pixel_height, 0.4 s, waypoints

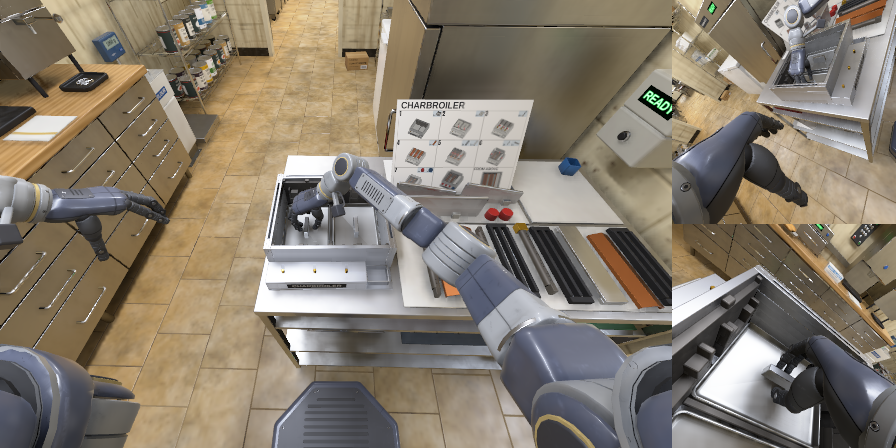R -83 601 460, -3 100 -1, -100 -3 1, 27, tips 15 26 124, 24 68 126, 6 68 125, -10 41 64, -21 39 57. L -399 412 291, 1 100 0, -64 1 -76, 96, tips 15 12 123, 21 -106 124, 4 -106 125, -13 -107 122, -28 -104 102. Base. Head 0 52. Camera 648, 0 79 61, 100 0 0

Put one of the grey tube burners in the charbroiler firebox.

R306224050500500500497t500503500i500498500m500499500r500500502l500500502 B500500500
